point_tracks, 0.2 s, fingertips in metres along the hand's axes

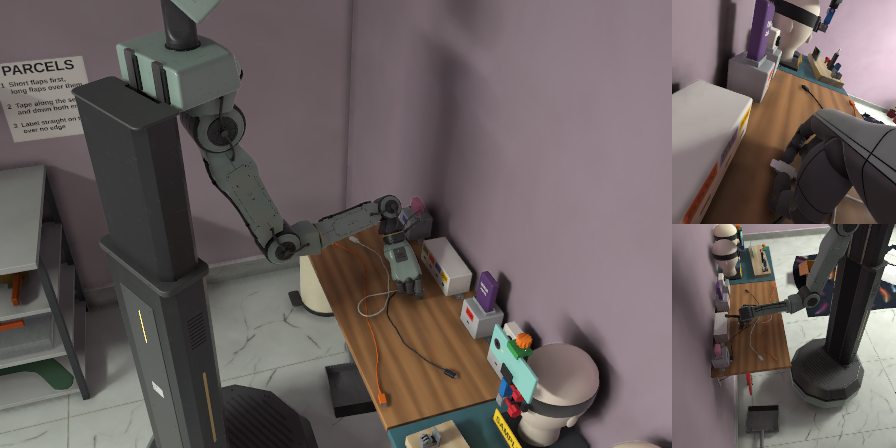R 232 198 1815, 24 77 60, 12 59 -80, 7, tips 23 38 128, 25 74 131, 8 54 76, -14 52 67. Base. Camera 1244, 2 -80 -60
0: (407.6, 261.0, 1.744)
1: (413.5, 288.0, 1.826)
2: (415.6, 294.2, 1.805)
3 thumb: (0.023, 0.038, 0.128)
4 index: (0.025, 0.074, 0.131)
5 middle: (0.008, 0.054, 0.076)
6 ring: (-0.014, 0.052, 0.067)
base: (0.000, 0.000, 0.000)

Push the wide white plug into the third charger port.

0: (407.6, 261.0, 1.744)
1: (413.5, 288.1, 1.826)
2: (415.6, 294.3, 1.805)
5 middle: (0.008, 0.054, 0.077)
6 ring: (-0.014, 0.052, 0.069)
